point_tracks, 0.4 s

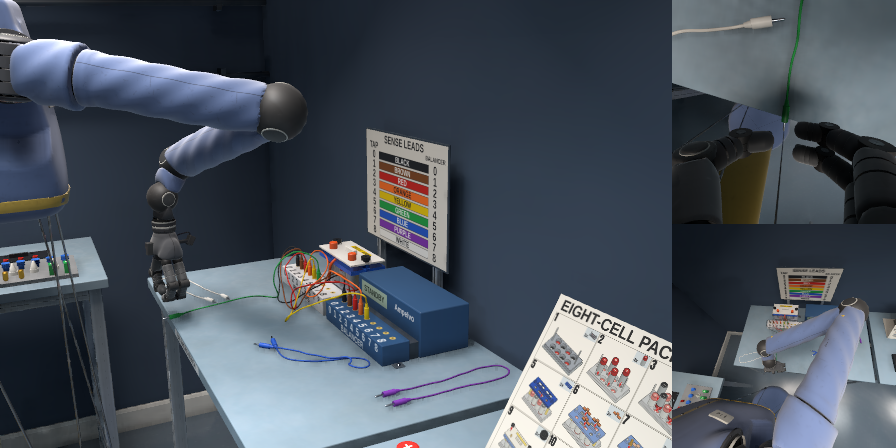R -435 189 1813, -1 97 23, 62 18 -76, 22, tips 0 -23 159, 15 21 160, -15 21 160. Base. Camera 690, -2 -97 -25
0: (164.3, 251.6, 1.785)
1: (163.0, 294.3, 1.829)
2: (170.1, 298.6, 1.797)
3: (0.000, -0.023, 0.159)
4: (0.015, 0.021, 0.160)
5: (-0.015, 0.021, 0.160)
base: (0.000, 0.000, 0.000)

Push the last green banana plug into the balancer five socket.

0: (172.5, 257.3, 1.798)
1: (171.0, 299.6, 1.842)
2: (178.0, 304.0, 1.809)
3: (0.000, -0.024, 0.159)
